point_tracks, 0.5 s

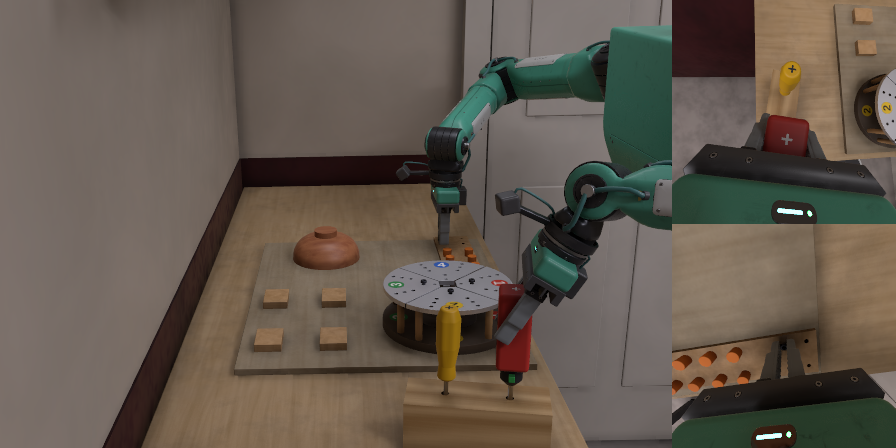R 234 29 1756, 1 95 32, 0 -32 95, 10. L 218 129 1031, -47 80 37, 19 -31 93, 42. Base. Camera 635, -2 -95 -32
0: (444.1, 183.5, 1.717)
1: (443.2, 238.8, 1.742)
2: (441.5, 234.2, 1.770)
10: (558.4, 249.3, 0.987)
11: (505.0, 313.3, 1.060)
12: (505.2, 334.0, 1.002)
base: (0.000, 0.000, 0.000)

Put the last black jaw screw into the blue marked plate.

0: (444.7, 164.2, 1.690)
1: (443.4, 219.9, 1.719)
2: (442.2, 217.0, 1.738)
10: (558.5, 249.1, 0.987)
11: (505.0, 314.5, 1.056)
12: (505.2, 331.9, 1.008)
